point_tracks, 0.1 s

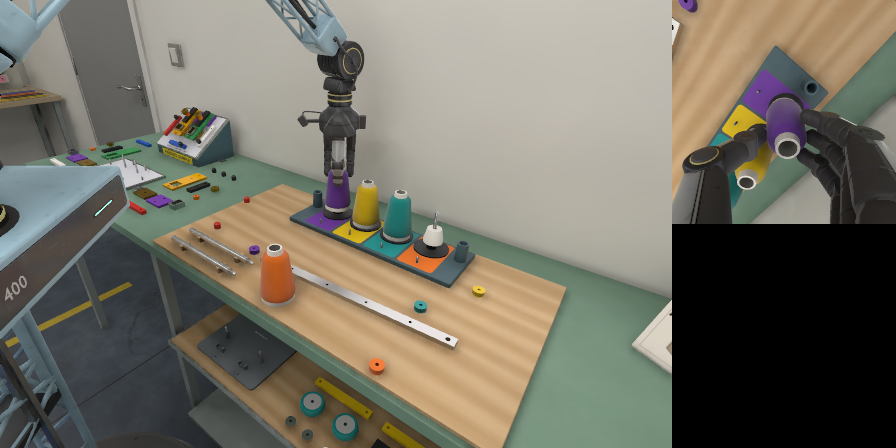R 7 -134 1010, -1 87 49, 4 -49 87, 50, tips 0 -34 175, 30 29 177, 0 39 178, -30 30 177. Base. Camera 526, 2 -87 -49
0: (338.4, 126.7, 0.951)
1: (337.0, 177.1, 0.980)
2: (338.0, 167.2, 1.040)
3: (0.000, -0.034, 0.175)
4: (0.030, 0.029, 0.177)
5: (0.000, 0.039, 0.178)
6: (-0.030, 0.030, 0.177)
base: (0.000, 0.000, 0.000)

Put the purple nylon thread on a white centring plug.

0: (338.0, 133.3, 0.958)
1: (336.8, 183.0, 0.987)
2: (337.7, 172.9, 1.048)
3: (0.000, -0.035, 0.175)
5: (0.000, 0.040, 0.178)
6: (-0.030, 0.029, 0.177)
